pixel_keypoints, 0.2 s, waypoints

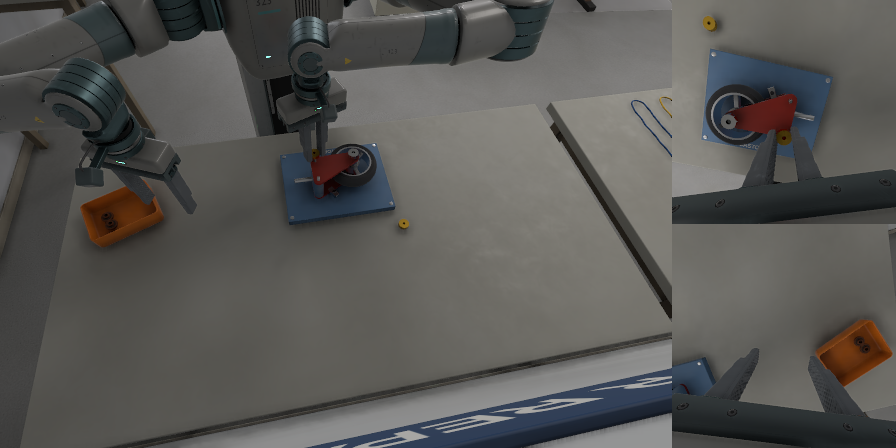R -328 -45 669, -2 47 88, -97 -22 9, 80. L -49 -164 779, -3 46 89, -86 45 -26, 23. Base. Camera 1508, 2 -47 -88

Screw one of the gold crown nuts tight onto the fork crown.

R303407500357473500310457500 L476341518474400519482395511 B500500500
